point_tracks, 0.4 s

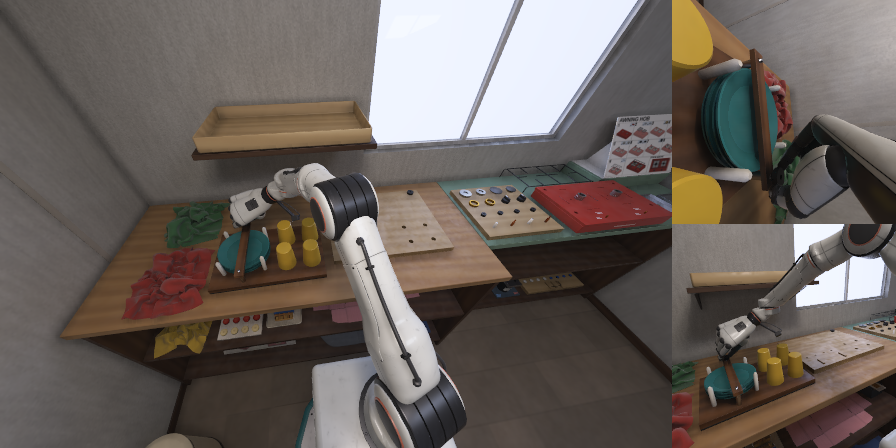R -369 -9 903, -47 21 86, -75 41 -52, 15, tips 21 39 177, 23 86 178, 10 65 89, -14 61 79, -31 59 72. Base. Head -8 45. Camera 1590, 0 -71 -70
0: (247.5, 213.2, 0.800)
1: (247.6, 218.9, 0.912)
2: (239.2, 222.5, 0.894)
3: (0.021, 0.039, 0.177)
4: (0.023, 0.086, 0.178)
5: (0.010, 0.065, 0.089)
6: (-0.014, 0.061, 0.079)
7: (-0.031, 0.059, 0.072)
base: (0.000, 0.000, 0.000)
head: (-0.141, 0.780)

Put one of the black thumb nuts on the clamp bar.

0: (247.7, 213.8, 0.802)
1: (246.0, 220.1, 0.910)
2: (241.2, 222.1, 0.900)
3: (0.024, 0.063, 0.169)
4: (0.026, 0.061, 0.169)
5: (0.010, 0.064, 0.089)
6: (-0.015, 0.061, 0.079)
7: (-0.031, 0.060, 0.072)
